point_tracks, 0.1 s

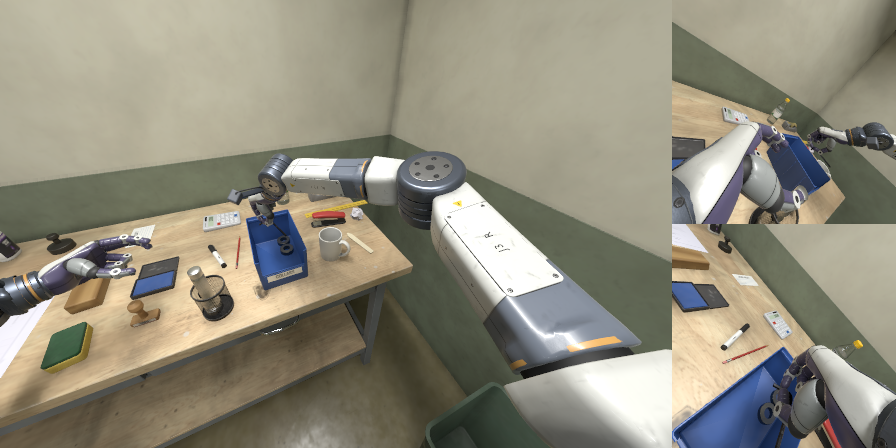R -216 -3 680, -2 77 63, -69 -47 55, 0, tips 18 37 106, 19 52 108, 6 45 63, -10 43 56, -22 42 50. L -441 72 495, 95 3 31, 22 65 -73, 65, tips 15 -7 124, 23 -87 126, 6 -87 125, -10 -40 66, -22 -39 60. Camera 581, 0 -80 -60
0: (255.6, 187.4, 0.604)
1: (265.5, 223.4, 0.675)
2: (262.1, 220.4, 0.686)
3: (0.018, 0.037, 0.106)
4: (0.019, 0.052, 0.108)
5: (0.006, 0.045, 0.063)
6: (-0.010, 0.043, 0.056)
7: (-0.022, 0.042, 0.050)
10: (63.3, 256.6, 0.458)
11: (126.4, 271.3, 0.464)
12: (143.2, 242.1, 0.526)
13: (0.015, -0.007, 0.124)
14: (0.023, -0.087, 0.126)
15: (0.006, -0.087, 0.125)
16: (-0.010, -0.040, 0.066)
17: (-0.022, -0.039, 0.060)

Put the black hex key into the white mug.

0: (257.5, 187.2, 0.605)
1: (267.0, 223.0, 0.676)
2: (263.5, 219.9, 0.687)
3: (0.019, 0.043, 0.103)
4: (0.020, 0.048, 0.105)
6: (-0.010, 0.042, 0.056)
7: (-0.021, 0.042, 0.050)
10: (63.3, 256.6, 0.458)
11: (126.3, 271.3, 0.464)
12: (143.2, 242.1, 0.526)
16: (-0.010, -0.040, 0.065)
17: (-0.021, -0.039, 0.060)
